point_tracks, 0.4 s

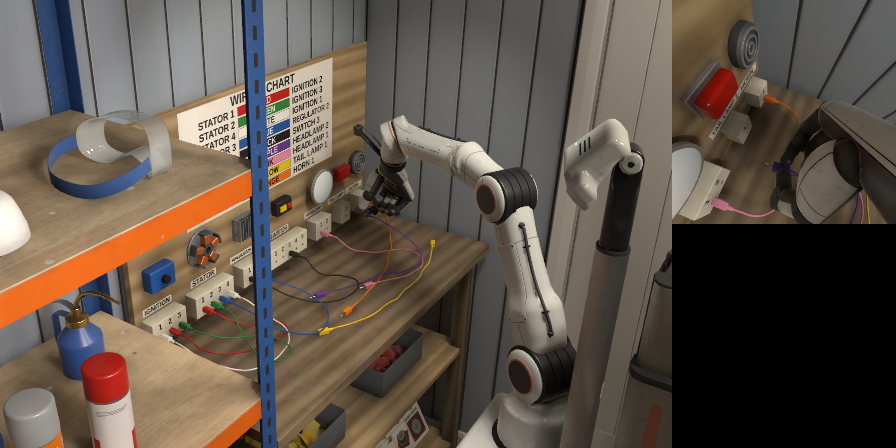R 76 -21 2089, -51 80 32, 53 0 85, 0, tips 24 53 154, 26 81 157, 9 64 89, -15 61 80, -31 59 72. Base. Camera 1011, 1 -89 -45
0: (387.0, 178.9, 2.051)
1: (361.4, 215.2, 2.080)
2: (365.1, 215.3, 2.097)
3: (0.024, 0.053, 0.154)
4: (0.026, 0.081, 0.157)
5: (0.009, 0.064, 0.089)
6: (-0.015, 0.061, 0.080)
7: (-0.031, 0.059, 0.072)
base: (0.000, 0.000, 0.000)

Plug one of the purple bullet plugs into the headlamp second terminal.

0: (368.9, 196.0, 2.049)
1: (343.2, 232.4, 2.073)
2: (346.8, 232.5, 2.091)
3: (0.028, 0.074, 0.144)
4: (0.030, 0.061, 0.145)
5: (0.009, 0.063, 0.090)
6: (-0.015, 0.062, 0.080)
7: (-0.030, 0.058, 0.073)
